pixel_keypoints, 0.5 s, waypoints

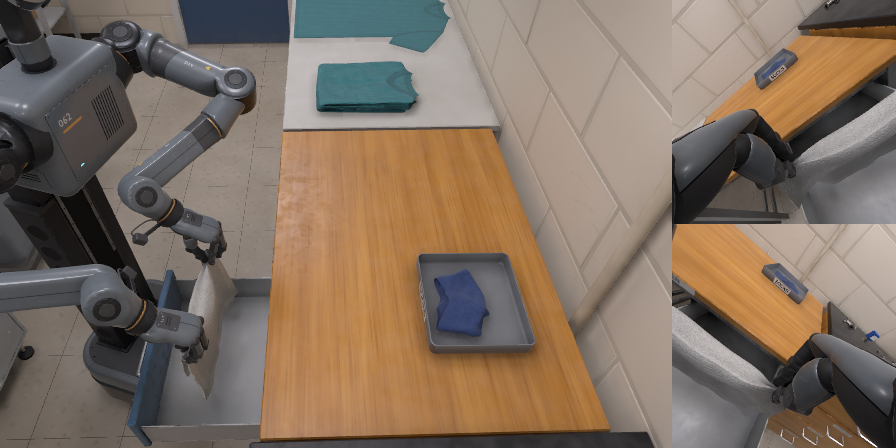R -293 248 1002, 0 68 73, 100 -1 2, 2, tips 16 32 124, 24 50 125, 6 50 125, -13 47 121. L -295 79 1154, 1 68 73, -100 3 -2, 1, tips 17 -34 124, 24 -51 125, 6 -53 126, -13 -48 121. Base. Camera 1855, 0 -68 -74

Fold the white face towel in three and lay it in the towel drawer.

R325657544335701540343701540t506542479i498477488m500487493r500500500 L348524538356572535361572535t506459479i498525487m500513492r500500500 B500500500
